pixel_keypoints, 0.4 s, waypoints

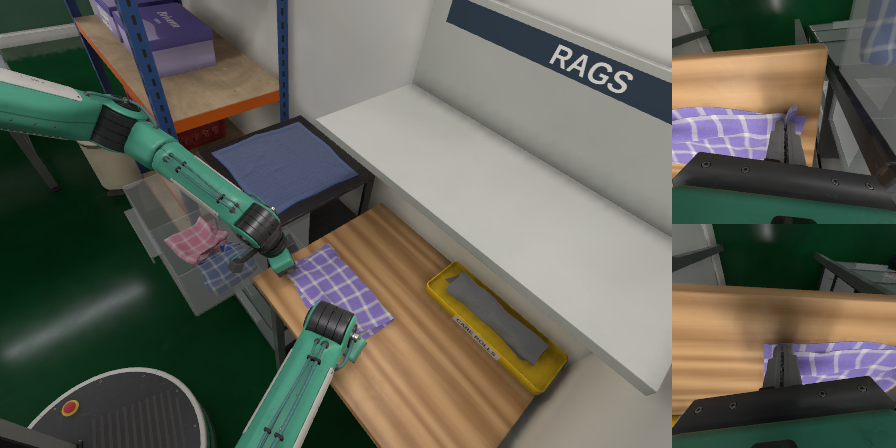R 13 261 773, 11 42 90, -80 -50 33, 2. L -115 112 884, 22 52 83, -42 -71 56, 2. Base. Camera 1575, 9 -65 -76

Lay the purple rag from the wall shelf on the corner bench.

R498669491510684492499672494 L438534497453559500457573495 B500500500
